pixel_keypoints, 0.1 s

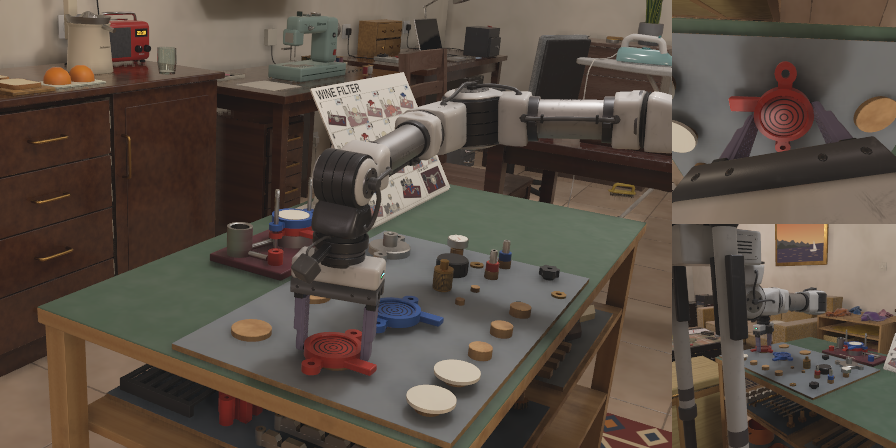R -3 156 1037, -6 95 31, -96 -14 24, 75. Base. Camera 497, 6 -95 -31

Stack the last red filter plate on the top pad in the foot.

R502546499530683500464665499
